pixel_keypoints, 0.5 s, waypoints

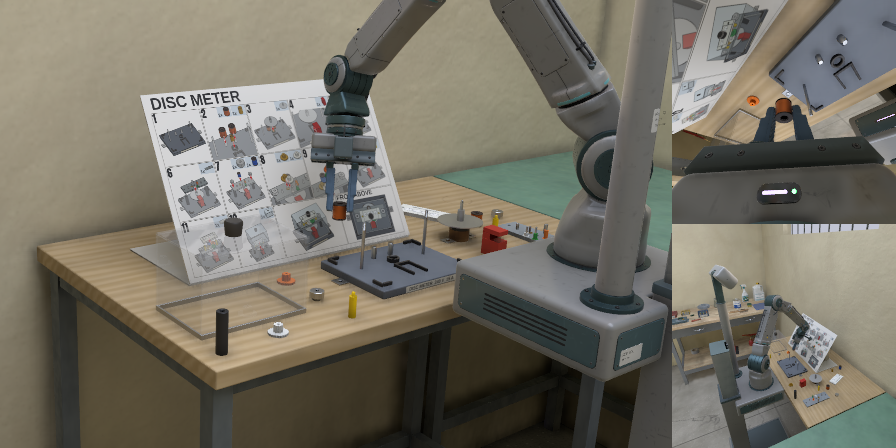R 7 -33 1747, -7 100 -6, 100 6 -2, 24. Base. Camera 631, 5 -95 -31

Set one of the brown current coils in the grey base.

R542404521528503520550504521 B500500500
